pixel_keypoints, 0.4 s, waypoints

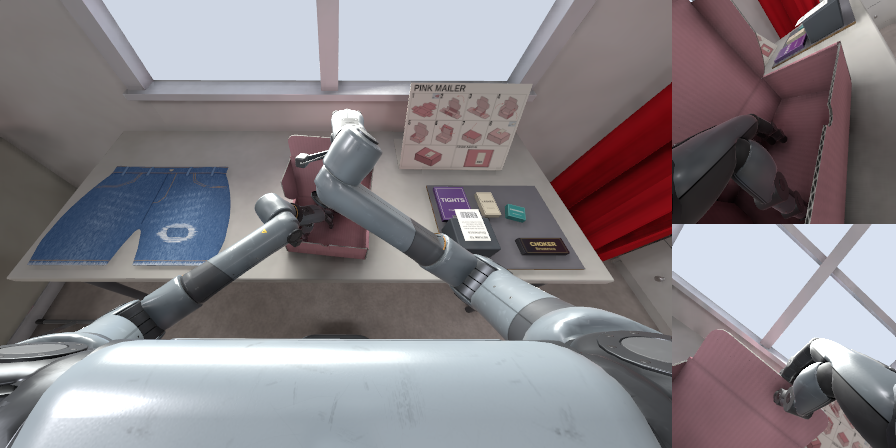R 13 -199 554, 0 8 100, 1 -100 8, 0, tips 17 38 123, 24 54 125, 6 52 124, -13 52 121. L -64 25 750, 0 52 85, -79 53 -32, 90, tips 16 3 124, 28 -97 125, 6 -109 124, -17 -99 121. Base. Camera 668, 0 -53 -85

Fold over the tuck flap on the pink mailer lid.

R505381550504396541504384530t502518493i499489496m500493497r500497498 L478484523469524521489506512t501481502i499511501m500511502r500500500 B500500500
